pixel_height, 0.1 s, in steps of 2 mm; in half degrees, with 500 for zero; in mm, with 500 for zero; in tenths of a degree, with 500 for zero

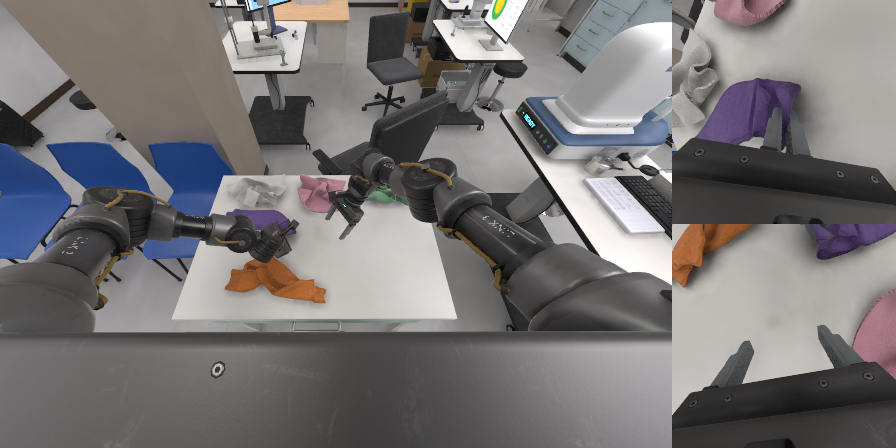R -2 703 433, -45 85 -28, -53 0 85, 88. L -193 732 411, 2 79 61, 44 54 -72, 7. Base. Camera 1553, 0 85 53, 100 0 0

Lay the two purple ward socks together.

R335226425 L283234411502500501499 B500500500
